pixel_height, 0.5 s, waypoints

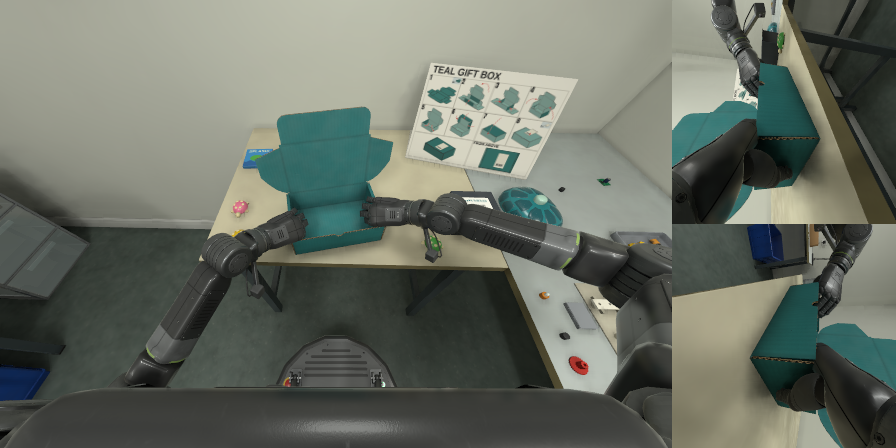R 112 531 408, -14 71 69, -99 -5 -14, 4, tips 10 38 125, 21 56 123, 5 58 123, -13 59 122, -28 60 109. L -120 527 357, -5 70 71, -96 16 -23, 4, tips 9 -36 126, 20 -53 123, 5 -55 124, -12 -58 121, -29 -60 110. Base. Head 0 52. Camera 557, 0 82 58, 100 0 0

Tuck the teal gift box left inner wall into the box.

R373217013503499501497t509538481i499489496m500496498r501495498l500497500 L293231011500503513497t510459480i499511495m500505498r501503499l501506498 B500500500
